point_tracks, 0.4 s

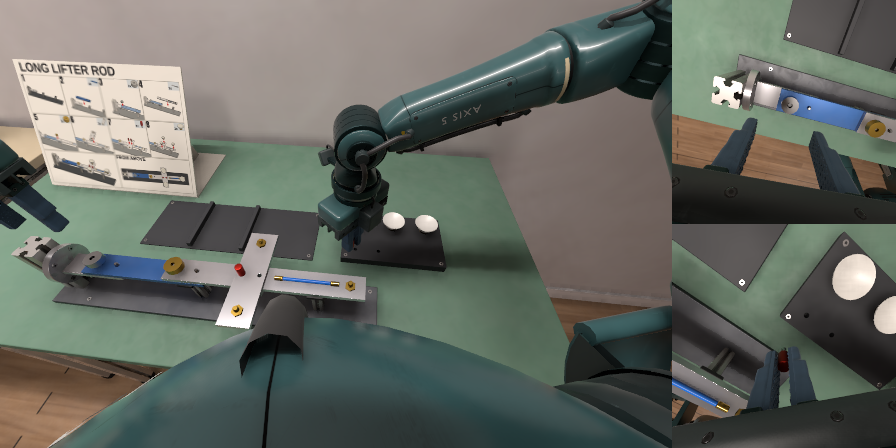R 28 31 474, 0 64 76, 72 -53 44, 11. L -429 -5 368, 0 64 77, 100 6 -4, 57. Base. Head -10 50. Camera 485, 0 -64 -77
0: (354.1, 191.6, 0.382)
1: (344.4, 244.9, 0.467)
2: (356.2, 235.4, 0.481)
10: (-68.7, 145.8, 0.276)
11: (57.9, 220.9, 0.366)
12: (6.7, 217.8, 0.370)
base: (0.000, 0.000, 0.000)
head: (-0.173, 0.873)

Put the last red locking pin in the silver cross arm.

0: (291.6, 190.8, 0.322)
1: (296.1, 250.2, 0.409)
2: (305.9, 243.1, 0.418)
10: (-69.0, 145.8, 0.276)
11: (57.7, 220.9, 0.366)
12: (6.5, 217.8, 0.370)
